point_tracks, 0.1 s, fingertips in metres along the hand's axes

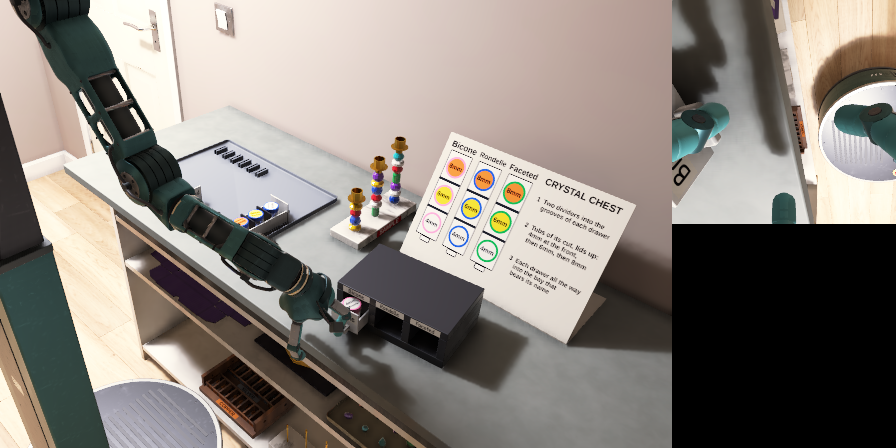R -47 209 1171, 4 71 71, -99 11 -5, 82, tips 0 -50 152, 41 23 153, -44 25 153. Base. Camera 1728, 3 -82 -57
0: (305.3, 293.1, 1.086)
1: (336.7, 329.2, 1.174)
2: (283.6, 335.5, 1.169)
3 thumb: (0.000, -0.050, 0.152)
4 index: (0.041, 0.023, 0.153)
5 middle: (-0.044, 0.025, 0.153)
base: (0.000, 0.000, 0.000)

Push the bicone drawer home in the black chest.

0: (310.9, 288.4, 1.097)
1: (341.9, 324.5, 1.184)
2: (289.4, 330.8, 1.180)
3 thumb: (0.000, -0.051, 0.153)
4 index: (0.041, 0.024, 0.152)
5 middle: (-0.045, 0.026, 0.153)
